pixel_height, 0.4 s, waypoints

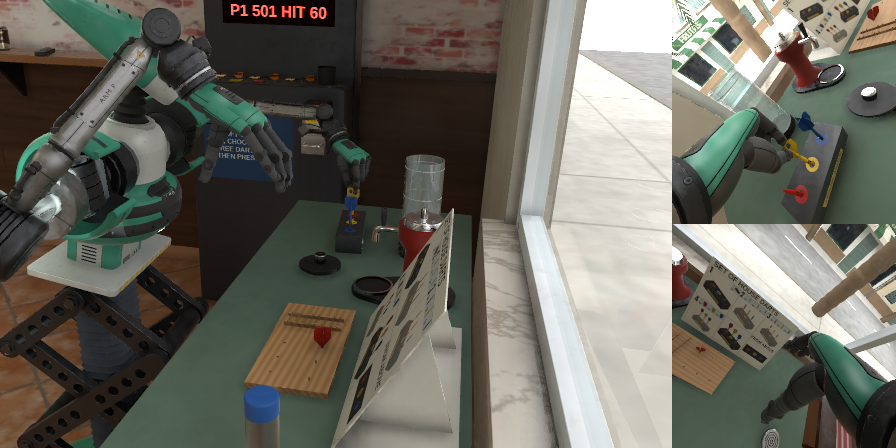R -125 263 857, 0 100 0, 99 0 -16, 96, tips 15 -12 123, 21 106 124, 4 106 125, -13 107 122, -28 104 102. L 59 522 1617, 10 99 -11, -67 15 72, 0, tips 15 -41 124, 16 -55 125, 7 -45 63, -10 -43 55, -22 -42 51. Base. Camera 669, 1 36 93, 100 -2 0

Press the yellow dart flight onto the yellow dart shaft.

R244176406500500500500t500500500 L352192135500500501501t504475488i505525487m500501501r500501501l501501501 B500500500
